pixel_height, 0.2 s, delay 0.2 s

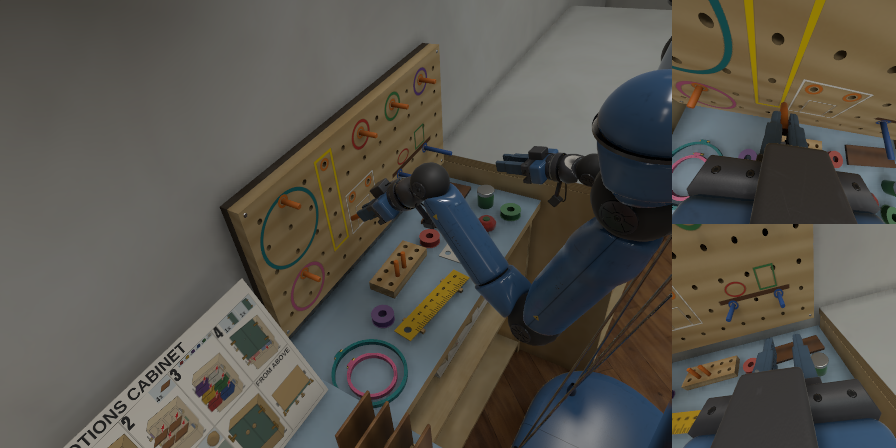R 307 787 1104, -71 23 67, 69 1 73, 25. L -54 730 906, -61 63 49, 60 -4 80, 11. Base. Camera 1016, -11 64 76, 99 17 0

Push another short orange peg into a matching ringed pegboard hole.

R504162229 L358185375532498546489 B500500500
